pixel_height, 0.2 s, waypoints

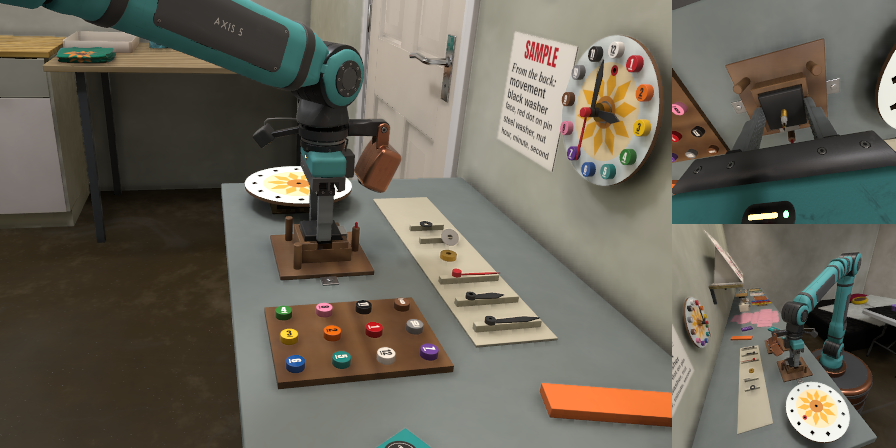R -7 362 814, 0 100 0, -20 0 98, 55. Base. Camera 414, 2 41 91, 100 -5 0

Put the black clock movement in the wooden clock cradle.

R319226046500500500492 B500500500
